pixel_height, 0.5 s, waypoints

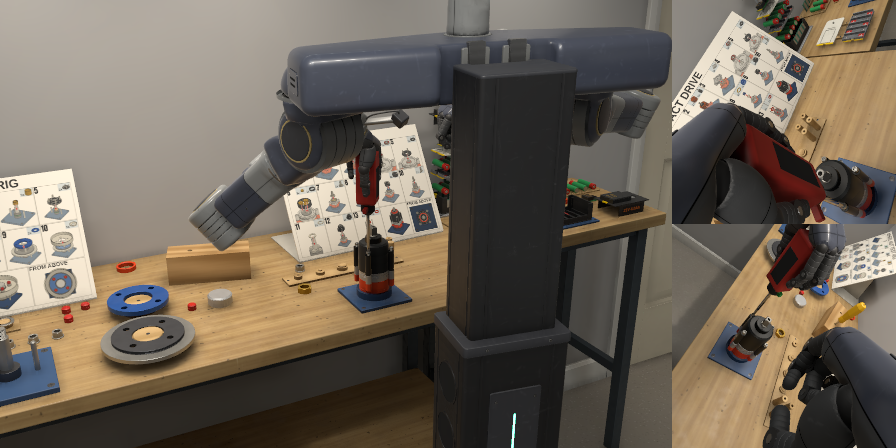R 256 437 1585, 1 100 -1, -94 0 -34, 7, tips 18 31 106, 18 63 108, 6 44 74, -10 40 66, -21 39 59. L 56 472 1458, 2 100 6, -29 6 -96, 35, tips 16 -20 124, 22 -70 125, 4 -70 125, -12 -67 121, -28 -66 109. Base. Camera 743, -1 36 93, 100 2 0

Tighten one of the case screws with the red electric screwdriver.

R457149305500500500499t500499501i500500500m500499499r500500500l500500500 L369187264499500501485t502455481i498525492m501517494r500505498l500500500 B500500500
